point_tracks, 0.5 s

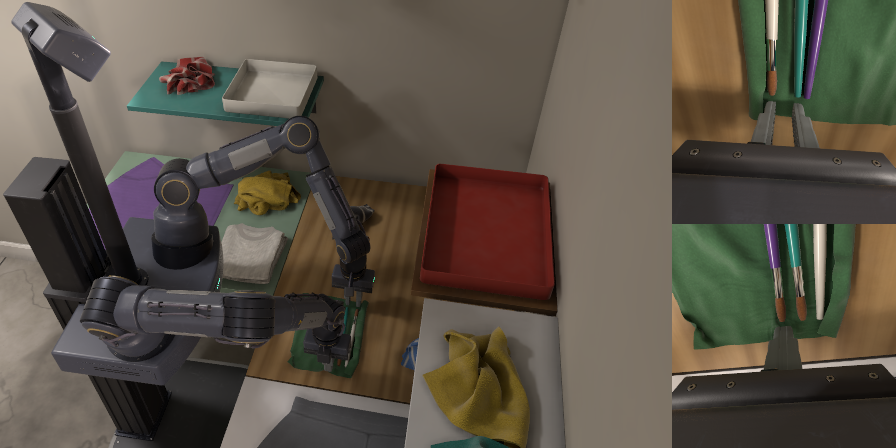R -19 364 1607, 2 72 70, 98 14 -17, 0. L 49 216 1758, 2 71 70, -97 -14 18, 19. Base. Camera 2154, -2 -71 -70
0: (326.2, 337.2, 1.523)
1: (323.9, 364.0, 1.608)
2: (331.4, 365.4, 1.605)
10: (352.4, 271.8, 1.674)
11: (345.7, 298.7, 1.762)
12: (359.3, 301.0, 1.755)
base: (0.000, 0.000, 0.000)

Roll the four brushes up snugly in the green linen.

0: (333.6, 332.8, 1.501)
1: (323.1, 358.8, 1.590)
2: (346.1, 363.0, 1.580)
10: (354.4, 264.5, 1.659)
11: (343.9, 291.4, 1.748)
12: (365.0, 294.9, 1.738)
